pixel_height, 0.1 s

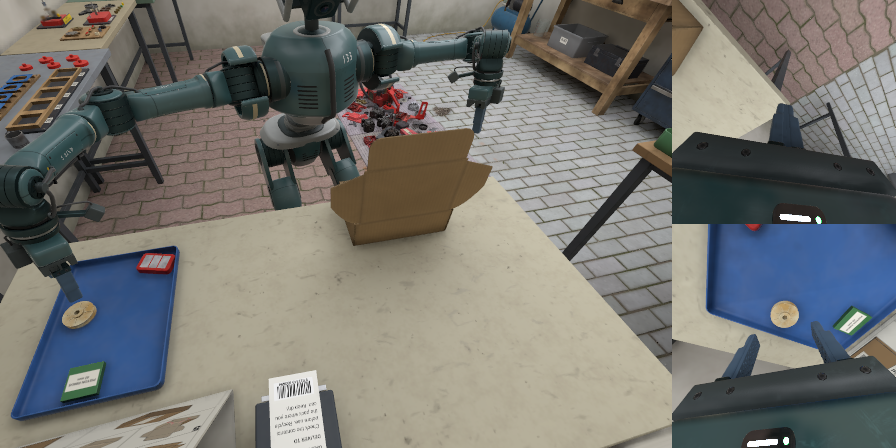R -500 515 329, -14 98 -16, 79 1 -62, 73. L 401 478 817, 8 98 -15, 62 7 78, 0. Base. Camera 618, 1 73 68, 100 -1 0

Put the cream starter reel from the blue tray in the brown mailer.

R064285094 L476127139500500500501 B500500500
